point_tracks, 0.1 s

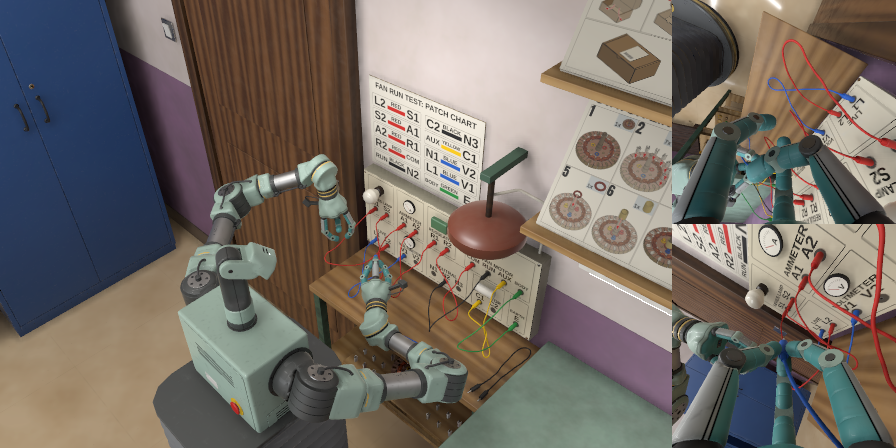R 119 118 1992, 3 -73 68, 7 68 73, 6, tips 0 -12 146, 10 5 147, -9 5 146. L 15 31 2061, 25 79 56, -6 -56 82, 29, tips 0 -29 103, 16 -9 146, -17 -10 146. Base. Camera 1551, -7 -77 -63
0: (374.8, 294.3, 1.910)
1: (374.3, 259.4, 1.982)
2: (374.5, 264.9, 2.001)
3: (0.000, -0.012, 0.146)
4: (0.010, 0.005, 0.147)
5: (-0.009, 0.005, 0.146)
10: (329.9, 201.7, 1.994)
11: (339.3, 228.3, 2.081)
12: (340.4, 237.4, 2.041)
13: (0.000, -0.029, 0.103)
14: (0.016, -0.009, 0.146)
15: (-0.017, -0.010, 0.146)
base: (0.000, 0.000, 0.000)

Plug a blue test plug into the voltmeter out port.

0: (374.0, 291.9, 1.909)
1: (373.5, 257.4, 1.982)
2: (373.7, 262.3, 1.999)
3: (0.000, 0.005, 0.137)
4: (-0.010, -0.007, 0.133)
5: (0.010, -0.006, 0.133)
10: (329.6, 201.7, 1.995)
11: (338.9, 228.3, 2.082)
12: (339.5, 237.4, 2.042)
14: (0.016, -0.009, 0.147)
